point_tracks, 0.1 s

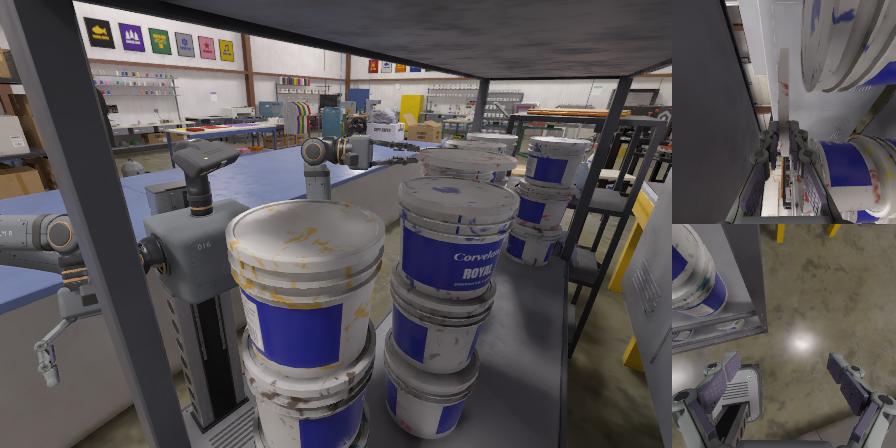R -387 241 509, 18 98 -3, -77 12 -63, 106. L 176 -164 719, 98 7 -17, 0 93 38, 12. Camera 1557, 1 -92 -39
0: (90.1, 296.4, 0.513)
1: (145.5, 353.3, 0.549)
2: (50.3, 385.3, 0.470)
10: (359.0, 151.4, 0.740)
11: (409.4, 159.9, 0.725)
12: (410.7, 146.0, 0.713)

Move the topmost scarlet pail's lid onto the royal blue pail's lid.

0: (90.2, 296.3, 0.514)
1: (145.6, 353.1, 0.549)
2: (50.4, 385.2, 0.470)
10: (351.6, 153.1, 0.725)
11: (402.1, 160.9, 0.685)
12: (402.8, 151.6, 0.677)
